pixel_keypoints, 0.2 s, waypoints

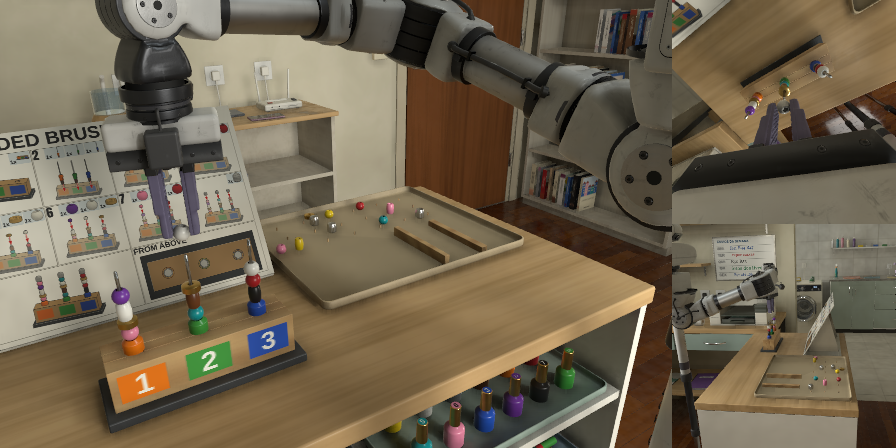R -172 0 580, 4 91 41, 97 -14 21, 17. Base. Camera 426, -3 -92 -39

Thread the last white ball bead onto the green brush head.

R326348503330512504359505502 B500500500
